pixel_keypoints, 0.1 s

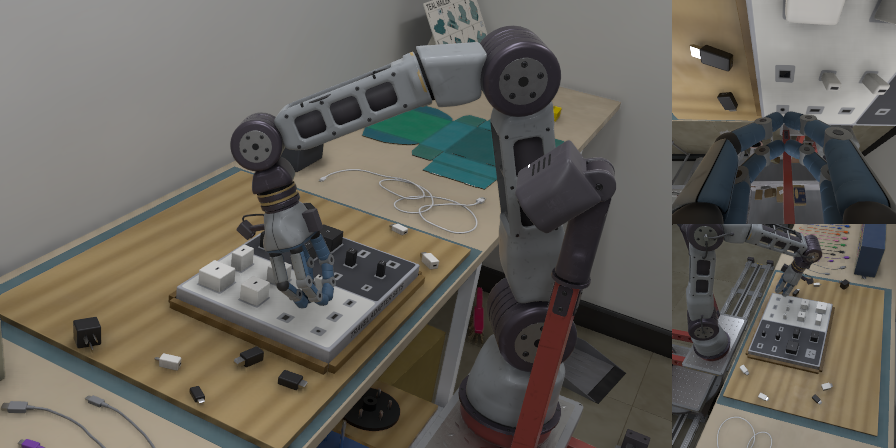R -34 110 1297, 31 92 26, 42 -38 83, 0, tips 18 -7 146, 18 7 146, -18 7 146, -18 -7 146. Base. Camera 789, 11 -89 -45

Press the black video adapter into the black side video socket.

R422538477461646462470631470t500492501i500508501m500507501r500492501 B500500500
